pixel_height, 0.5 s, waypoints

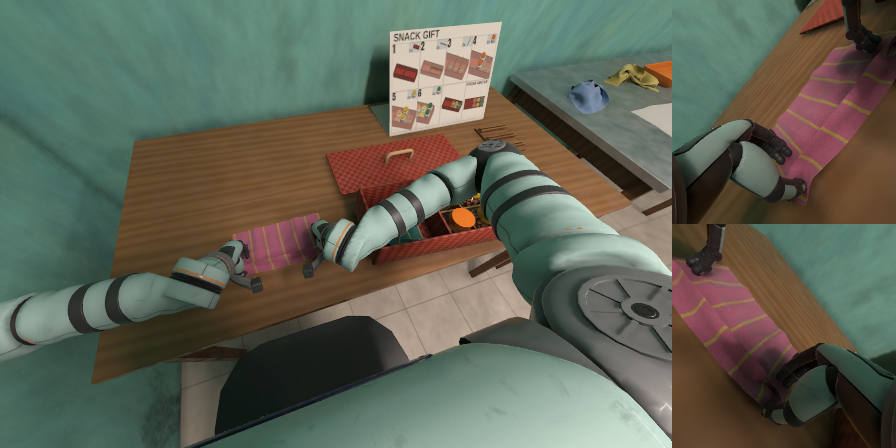R -16 526 251, 0 100 0, -40 0 91, 30, tips 12 18 105, 18 60 105, 3 61 105. L -201 525 194, 0 100 0, 17 0 -99, 30, tips 13 -18 105, 18 -60 105, 3 -60 105. Base. Head -17 52. Camera 543, 3 86 51, 100 -4 0

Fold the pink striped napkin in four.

R320236062500500500501t500500500i500500500m500500500 L237256062500500500501t500500500i500500500m500500500 B500500500
